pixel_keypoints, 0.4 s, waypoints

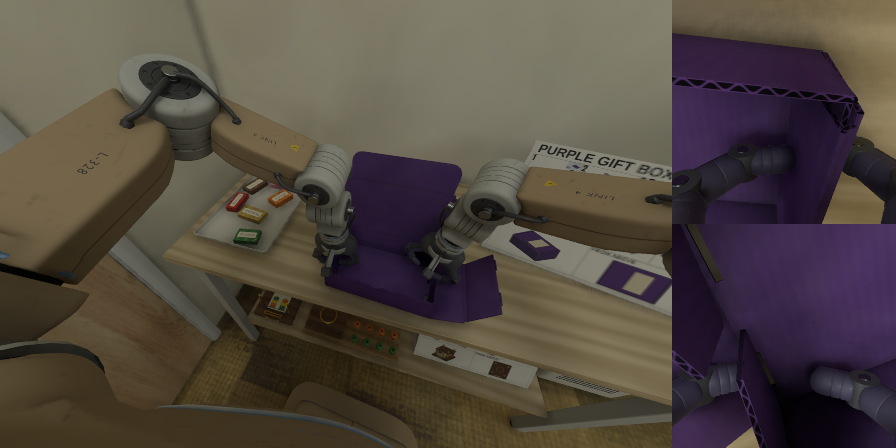R 227 119 580, -2 55 83, -74 -57 36, 36, tips 0 -29 132, 0 24 130. L 10 104 586, 9 57 82, -98 -11 18, 9, tips 0 25 140, 0 -1 127. Base. Head 19 45. Camera 518, 0 -70 -71

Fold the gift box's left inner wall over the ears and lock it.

R607534498595574502579558494t500508498i500497501 L497524504499558501506560503t500480480i500521488 B500500500 E499500
